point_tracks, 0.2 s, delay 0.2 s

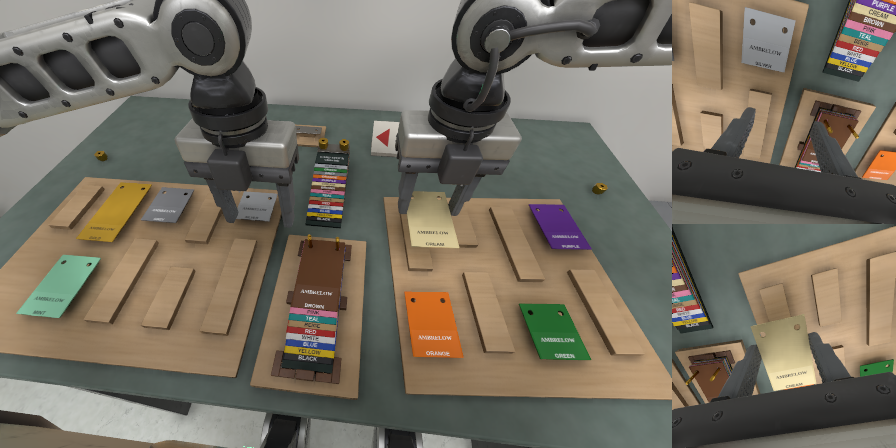R 124 -27 386, 0 62 79, 100 3 -3, 57. L -100 -13 380, 0 68 74, 99 8 -7, 66. Base. Head 6 52. Camera 374, 0 -62 -78
0: (458.5, 122.2, 0.292)
1: (399.2, 201.9, 0.387)
2: (457.9, 203.7, 0.385)
10: (235.2, 128.7, 0.292)
11: (290.8, 215.4, 0.377)
12: (226.3, 210.3, 0.383)
base: (0.000, 0.000, 0.000)
head: (0.108, 0.901)

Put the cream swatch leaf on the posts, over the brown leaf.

0: (377.4, 152.2, 0.265)
1: (337.0, 229.4, 0.361)
2: (395.8, 233.1, 0.358)
10: (164.7, 110.4, 0.315)
11: (232.9, 193.9, 0.403)
12: (173.5, 189.4, 0.409)
